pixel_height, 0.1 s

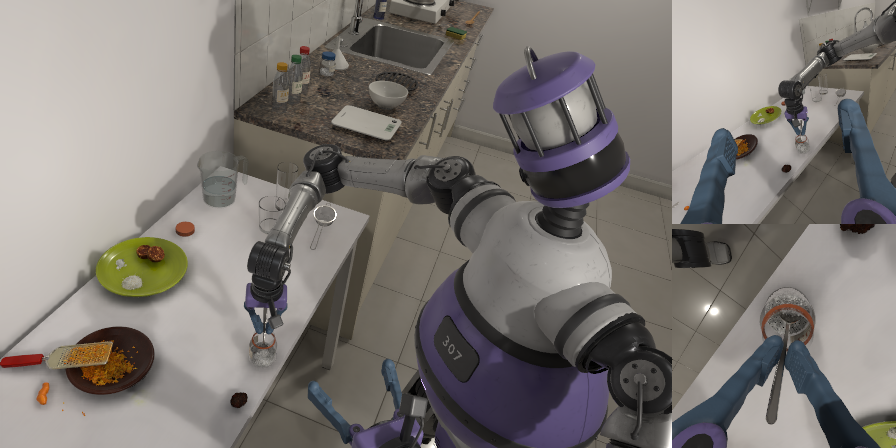R -43 969 851, 0 100 5, -100 0 -7, 5. L 104 647 481, -39 7 92, 92 -3 39, 100. Camera 1067, 8 61 79, 99 -12 0

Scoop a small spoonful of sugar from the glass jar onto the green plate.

R263321102482500499495 L352380419
